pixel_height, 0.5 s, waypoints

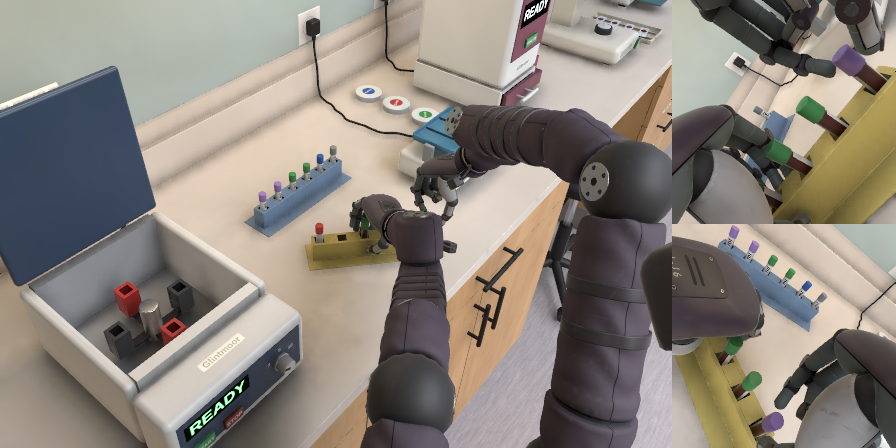R 201 783 941, 0 100 0, -67 0 74, 14, tips 15 20 139, 15 64 140, 7 35 80, -9 32 70, -22 32 63. L 80 829 922, -33 89 32, 4 35 -93, 28, tips 15 -19 139, 21 -61 140, 4 -62 140, -13 -60 136, -27 -59 121. Camera 868, 1 65 76, 100 -1 0

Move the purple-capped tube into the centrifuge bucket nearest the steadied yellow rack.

R431215080500500500497t500504500i500497500m500500499r500500500l500500500 L369237038500500500485t501488498i500508498m500504499r500501499l500500500
